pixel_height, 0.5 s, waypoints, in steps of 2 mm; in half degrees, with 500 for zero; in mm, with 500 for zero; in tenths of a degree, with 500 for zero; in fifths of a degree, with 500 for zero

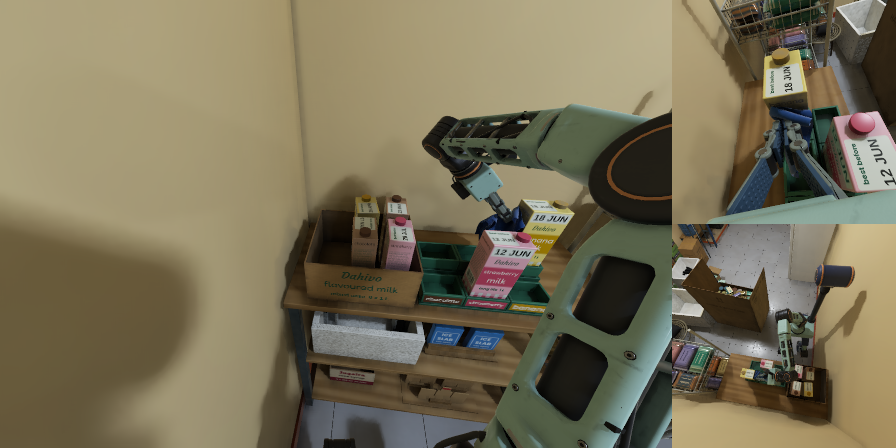R 433 336 516, 74 68 1, 1 1 -100, 3. Base. Head 4 35. Camera 552, 0 58 81, 100 0 0

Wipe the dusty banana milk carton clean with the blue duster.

R494234074500501500497 B500500500
